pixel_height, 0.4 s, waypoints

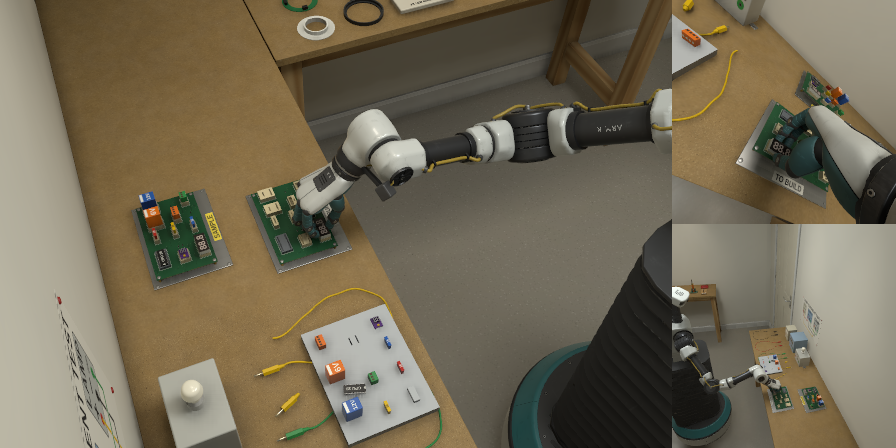R -36 1106 830, -1 100 2, -93 0 -36, 13, tips 15 31 124, 24 59 125, 5 60 124, -10 43 56, -22 42 51. Base. Camera 1140, -1 80 60, 100 1 0

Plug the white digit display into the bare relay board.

R321226033500500499487t506535484i497483493m501485493r500500500l500500501 B500500500
